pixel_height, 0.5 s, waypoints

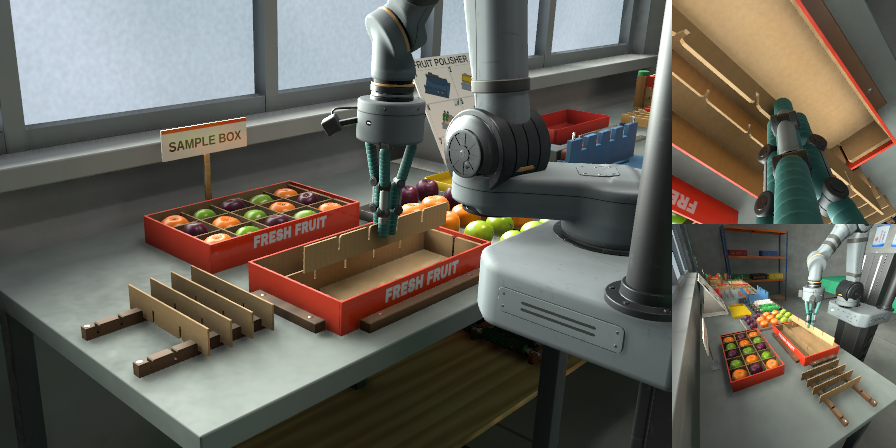R 79 392 1124, -3 100 -2, 73 0 -68, 7. Base. Camera 497, 0 33 95, 100 -1 0

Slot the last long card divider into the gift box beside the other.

R390228100500505499498
